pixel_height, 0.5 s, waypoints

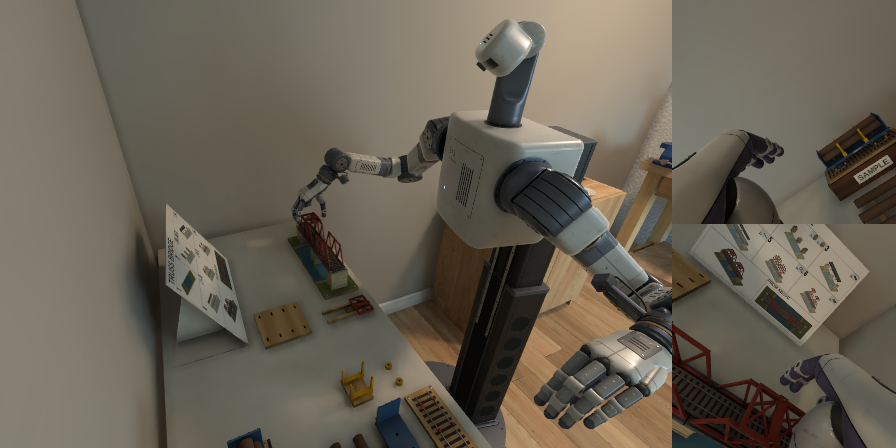R -85 623 1110, -1 100 2, -92 -1 -40, 84, tips 15 -3 125, 24 96 126, 7 96 126, -10 40 64, -22 39 57. L 313 450 290, -52 82 -24, 74 58 34, 96, tips 15 12 123, 21 -106 124, 4 -106 125, -13 -107 122, -28 -104 102. Base. Camera 778, 0 51 86, 100 -1 0

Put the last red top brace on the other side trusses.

R311211174500500500499t500500500i500500500m500500500r500500502l500500502 L562402328 B500499500
